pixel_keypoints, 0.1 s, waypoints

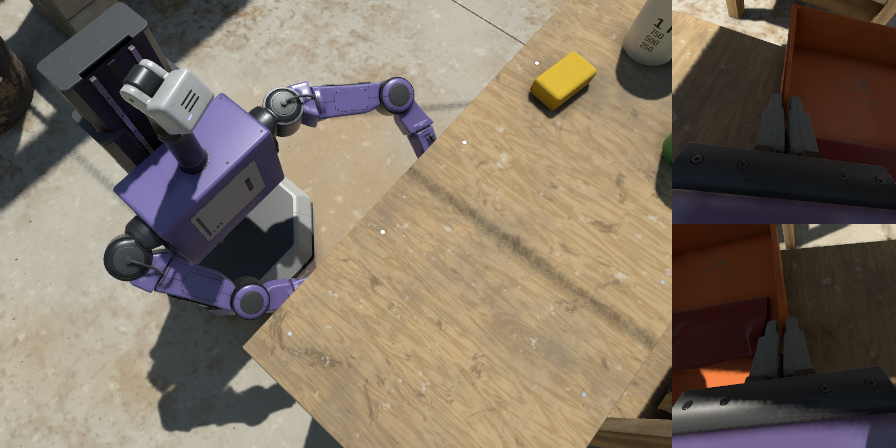R 243 226 1377, 72 60 36, -53 80 -28, 8. L 467 71 1424, 72 60 36, -53 80 -27, 8. Camera 1683, -4 -35 -94

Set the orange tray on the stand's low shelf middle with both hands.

R555583511586614509582623510 L631501510654541510658533508
